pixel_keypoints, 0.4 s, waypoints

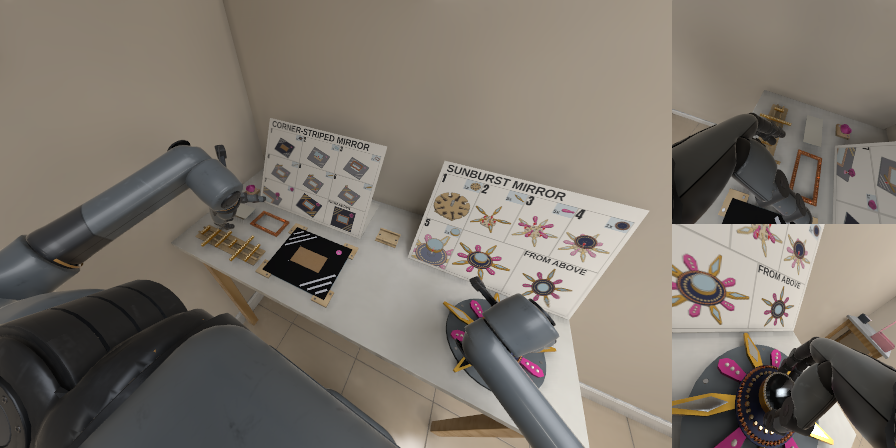R 383 253 529, 0 66 76, 98 -14 12, 51, tips 18 8 123, 26 75 125, 6 76 124, -14 43 56. L -256 -47 646, 32 1 95, 89 -35 -30, 96, tips 17 13 122, 29 -106 123, 6 -107 125, -18 -107 121. Base. Camera 612, 0 -67 -74

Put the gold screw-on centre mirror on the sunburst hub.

R699635504653668504675660502t500507500i500495499m500496500r500500500 L372467501t500500500i500500500m500500500 B500500500
